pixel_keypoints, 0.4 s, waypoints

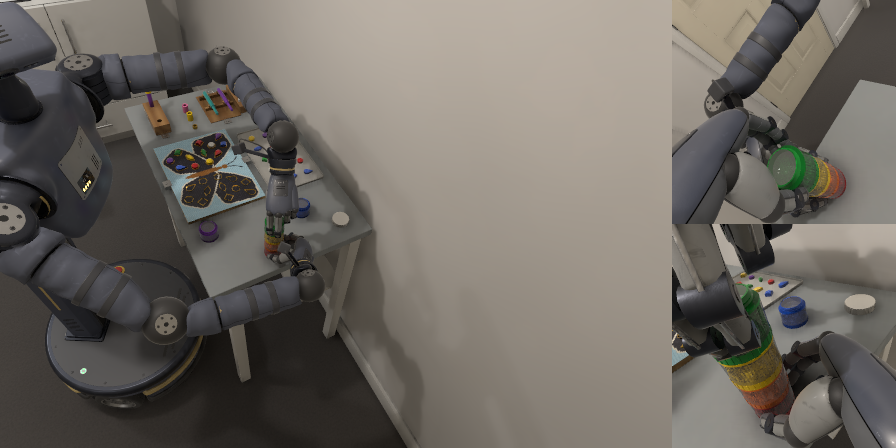R -156 68 1186, -73 3 69, 51 -65 56, 40, tips 17 16 124, 24 73 125, 6 70 125, -10 43 56, -22 42 51. L -153 -2 1101, -10 60 80, -4 -80 60, 41, tips 18 -17 124, 24 -74 125, 6 -73 125, -10 -43 56, -22 -41 51. Base. Camera 1021, 11 -60 -79

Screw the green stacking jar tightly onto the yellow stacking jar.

R473534504437544504446528498t501542485i497476492m500480492r500499500l500500500 L438451501440487497437509505t498458485i498521494m500520493r500501500l500500500 B500500500
